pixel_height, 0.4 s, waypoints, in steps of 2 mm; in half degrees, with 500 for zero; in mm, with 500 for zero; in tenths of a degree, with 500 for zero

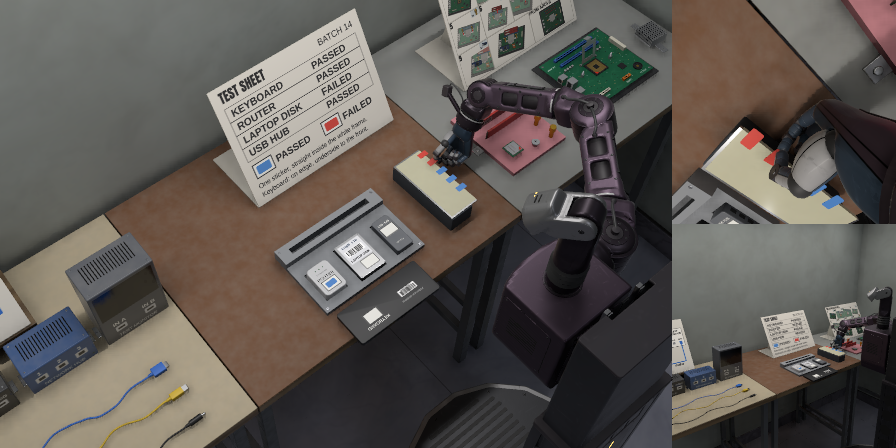R 202 1582 1274, -71 37 -59, 29 93 24, 0, tips 15 31 89, 17 42 90, 6 37 60, -8 34 54, -18 33 49. Base. Camera 2430, -2 82 57, 100 2 0

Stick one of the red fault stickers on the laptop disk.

R434162424t501506498i501494498m500500500r500500500l500500499 B500500500
